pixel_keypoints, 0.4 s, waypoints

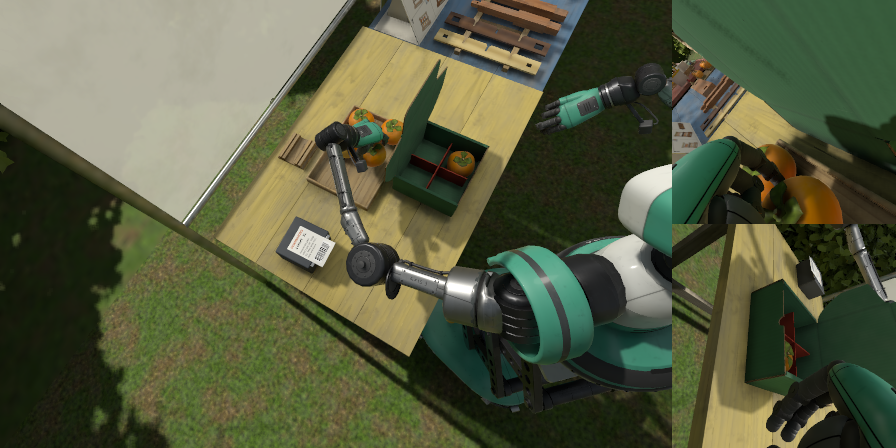R 575 -269 960, -18 -4 98, -88 45 -14, 9, tips 15 35 124, 24 59 126, 6 59 126, -10 40 66, -21 39 59. L 110 -218 1049, 15 23 96, -81 58 -1, 46, tips 15 -4 125, 15 -86 126, 6 -44 64, -9 -41 57, -21 -41 52. Base. Camera 1809, -10 -33 -94

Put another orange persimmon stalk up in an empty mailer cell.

R747334500712349499705354500t500501500i500500500m500500500r500500500l500500500 L534342445529383452544367452t500483500i501516499m500499499r499499499l500499499
